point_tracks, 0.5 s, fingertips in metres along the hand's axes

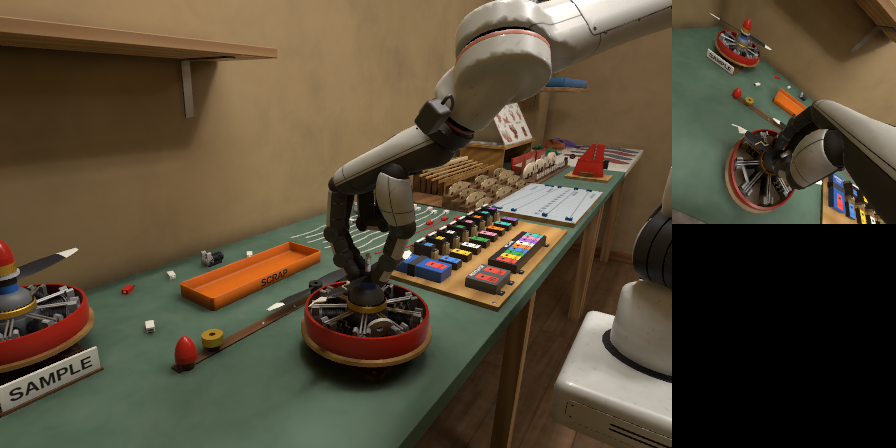R 42 58 563, -1 95 30, -79 -19 59, 15, tips 22 48 175, 33 84 176, 8 85 176, -14 57 92, -30 56 83. Base. Camera 334, 1 -96 -29
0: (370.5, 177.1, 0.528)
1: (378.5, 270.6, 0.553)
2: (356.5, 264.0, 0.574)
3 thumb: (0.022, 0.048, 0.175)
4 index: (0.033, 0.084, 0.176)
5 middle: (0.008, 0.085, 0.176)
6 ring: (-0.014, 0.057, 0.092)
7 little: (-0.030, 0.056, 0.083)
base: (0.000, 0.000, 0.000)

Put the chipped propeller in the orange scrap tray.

0: (370.1, 170.6, 0.526)
1: (373.3, 263.3, 0.556)
2: (360.6, 259.5, 0.567)
3 thumb: (0.026, 0.091, 0.156)
4 index: (0.030, 0.062, 0.168)
5 middle: (0.007, 0.064, 0.167)
6 ring: (-0.014, 0.058, 0.084)
7 little: (-0.030, 0.058, 0.076)
